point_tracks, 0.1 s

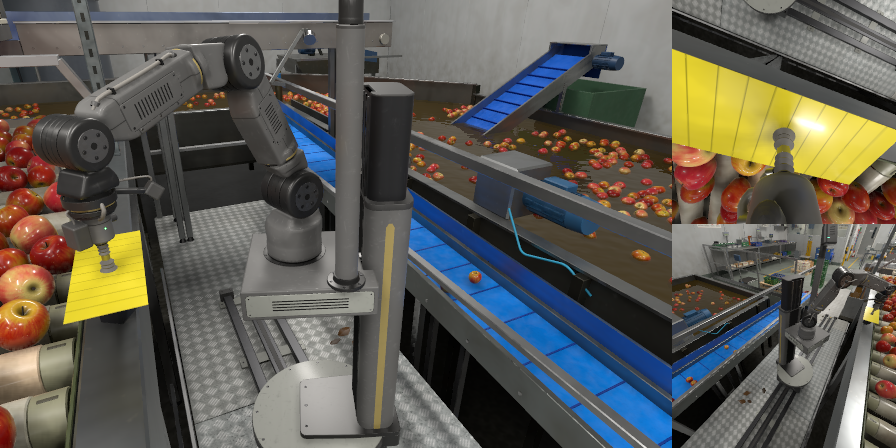R -349 70 658, 0 90 44, 85 23 -47, 0. Base. Camera 1395, 0 -90 -44
0: (88.6, 196.1, 0.605)
1: (104.2, 266.6, 0.662)
2: (112.1, 270.2, 0.653)
base: (0.000, 0.000, 0.000)

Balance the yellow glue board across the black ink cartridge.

0: (88.6, 196.7, 0.605)
1: (104.2, 267.1, 0.663)
2: (112.1, 270.8, 0.653)
